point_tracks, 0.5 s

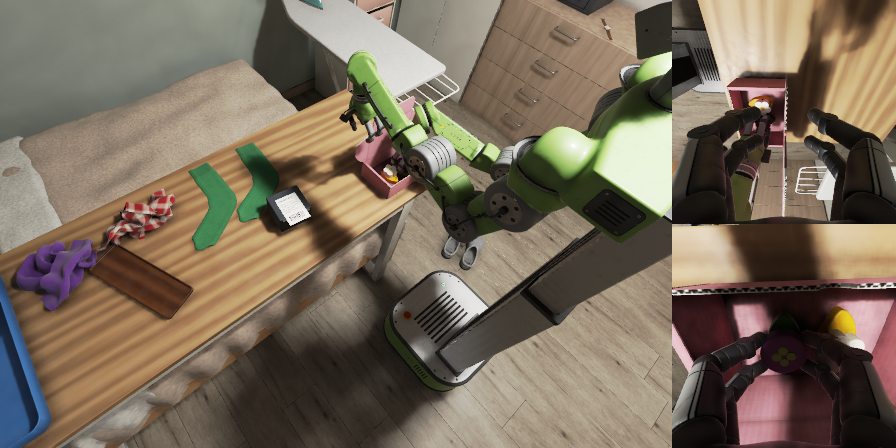R 264 -238 1364, -13 46 88, -78 50 -38, 36, tips 18 -26 146, 18 26 146, -18 27 146, -18 -27 146. L 97 -309 1156, 11 41 90, -62 -68 39, 51, tips 19 34 146, 18 -34 146, -18 -33 146, -18 33 146. Base. Camera 1057, 5 -53 -85
0: (412.5, 141.5, 1.259)
1: (407.6, 158.9, 1.374)
2: (397.4, 165.1, 1.353)
3: (0.018, -0.026, 0.146)
4: (0.018, 0.026, 0.146)
5: (-0.018, 0.027, 0.146)
6: (-0.018, -0.027, 0.146)
10: (362.9, 103.1, 1.047)
11: (357.3, 123.3, 1.170)
12: (371.5, 135.7, 1.142)
13: (0.019, 0.034, 0.146)
14: (0.018, -0.034, 0.146)
15: (-0.018, -0.033, 0.146)
16: (-0.018, 0.033, 0.146)
base: (0.000, 0.000, 0.000)

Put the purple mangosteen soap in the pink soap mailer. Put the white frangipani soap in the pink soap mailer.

0: (412.5, 141.0, 1.258)
1: (406.3, 159.2, 1.372)
2: (398.6, 163.9, 1.355)
3: (0.018, -0.025, 0.146)
4: (0.018, 0.025, 0.146)
5: (-0.018, 0.026, 0.146)
6: (-0.018, -0.026, 0.146)
10: (362.9, 103.1, 1.048)
11: (357.3, 123.2, 1.170)
12: (371.6, 135.7, 1.142)
13: (0.019, 0.033, 0.146)
16: (-0.018, 0.034, 0.146)
